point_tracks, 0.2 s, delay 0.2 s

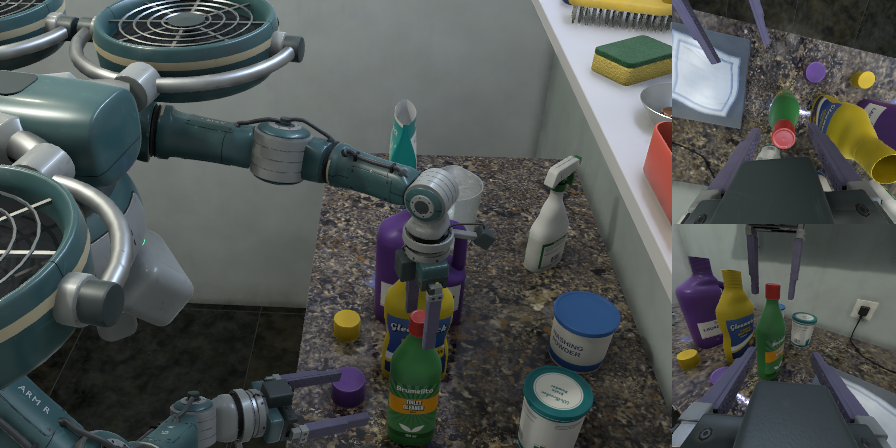R 14 252 1050, 87 -3 48, 43 52 -74, 80. L 126 148 1087, 0 81 58, -23 -57 79, 70. Camera 1007, 0 -81 -58
0: (268.9, 409.4, 0.992)
1: (330.2, 373.0, 1.087)
2: (360.5, 421.2, 1.013)
10: (424.8, 258.9, 1.017)
11: (409.6, 302.0, 1.123)
12: (428.9, 342.5, 1.051)

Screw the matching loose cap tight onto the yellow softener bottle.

10: (423.7, 240.1, 1.004)
11: (397.5, 288.9, 1.103)
12: (438.5, 321.7, 1.045)
